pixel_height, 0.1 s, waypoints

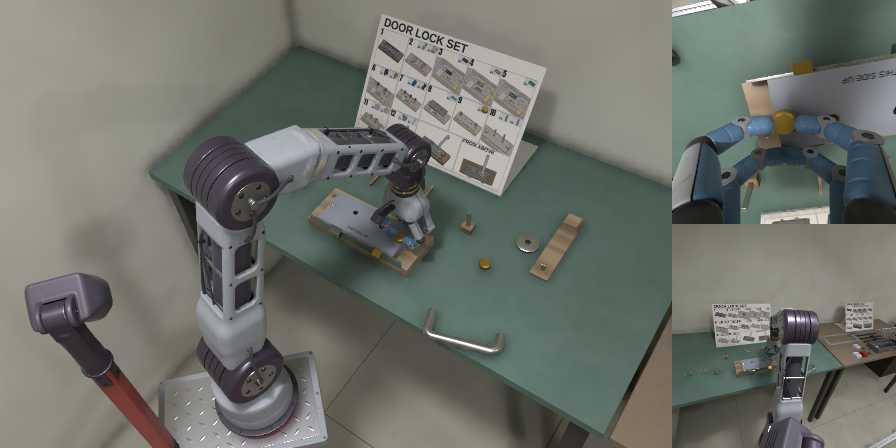R 43 1083 852, 0 100 1, -70 -1 71, 19, tips 19 -17 131, 18 18 131, -18 5 129, -18 -5 129. Base. Camera 1143, -8 77 63, 100 10 0

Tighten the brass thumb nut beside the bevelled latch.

R407236058499559501486t499520486i500469478m500475478r500526478 B500500500
